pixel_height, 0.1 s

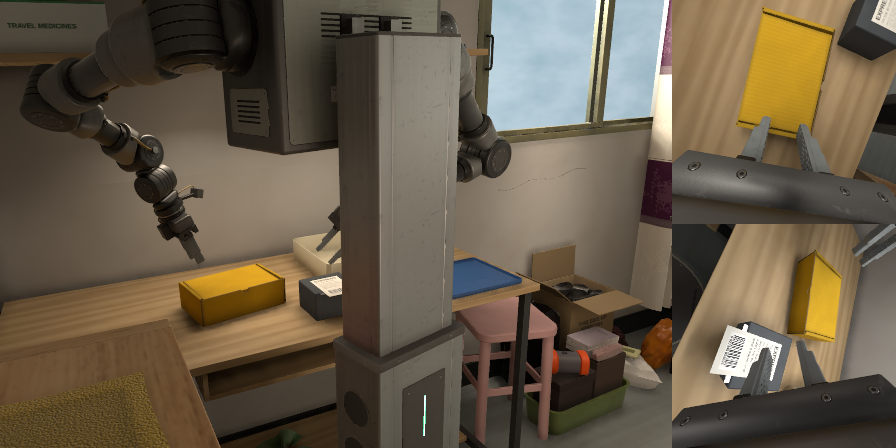R -33 427 1266, -66 74 15, -67 -66 34, 33. L -361 429 1279, 30 93 21, 59 0 -81, 36. Base. Camera 593, -1 27 96, 100 3 0

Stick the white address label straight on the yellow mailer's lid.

R332256162503530498500 L187257160504500495500 B500500500
